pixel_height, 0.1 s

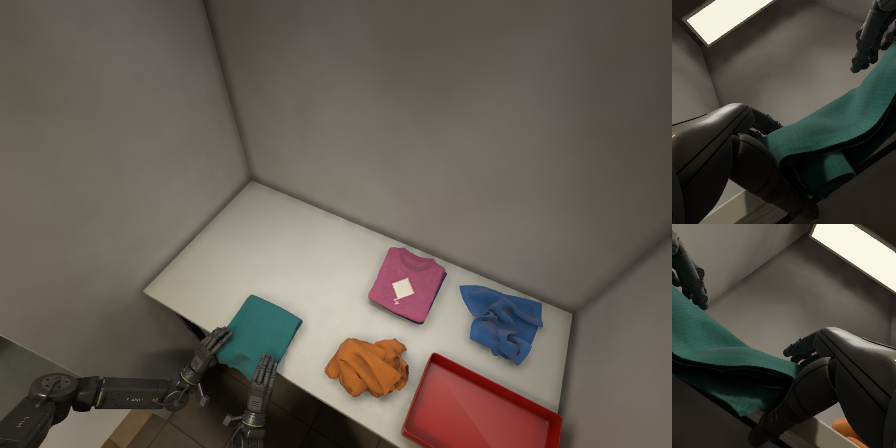R -213 1062 320, 24 27 93, 7 -96 26, 81, tips 13 -9 104, 18 87 105, 3 86 105, -10 85 102, -23 82 89. L -337 1069 395, 65 27 71, -18 96 -20, 81, tips 13 7 104, 17 -85 106, 3 -87 105, -10 -84 102, -23 -82 89. Base. Camera 1069, -1 78 62, 100 1 0

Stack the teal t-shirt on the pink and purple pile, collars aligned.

R264368008499500501493t500507501i500493500m500495500r500495500l500497501 L226343002498500501490t500493501i500503500m500505500r500505500l500503502
